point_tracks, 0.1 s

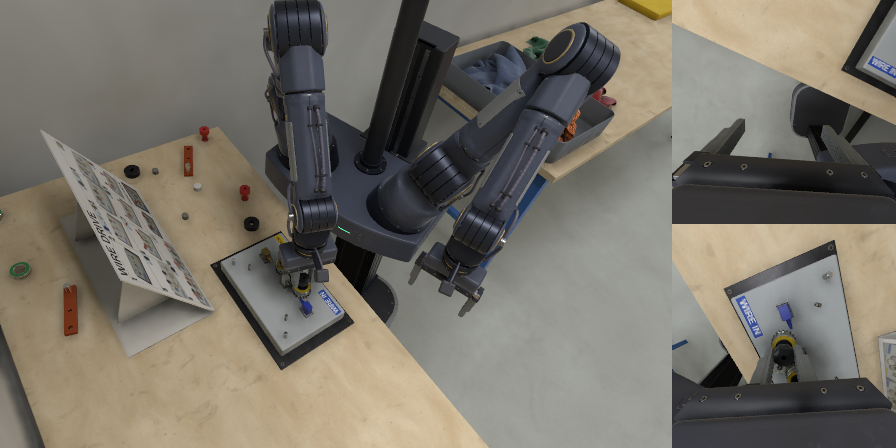R -72 121 1002, -15 63 76, -92 20 -34, 28. L 214 148 959, -14 63 77, -82 -51 26, 110. Base. Camera 1791, 15 -63 -77
0: (307.7, 245.6, 0.910)
1: (312.4, 275.3, 1.010)
2: (292.0, 280.4, 0.994)
10: (456.7, 261.6, 0.867)
11: (410.3, 276.7, 0.976)
12: (464.4, 310.9, 0.942)
base: (0.000, 0.000, 0.000)

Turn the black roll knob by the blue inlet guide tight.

0: (307.9, 246.3, 0.910)
1: (310.7, 280.1, 1.002)
2: (293.9, 276.7, 1.001)
10: (456.8, 261.6, 0.867)
11: (410.3, 276.8, 0.976)
12: (464.4, 311.0, 0.942)
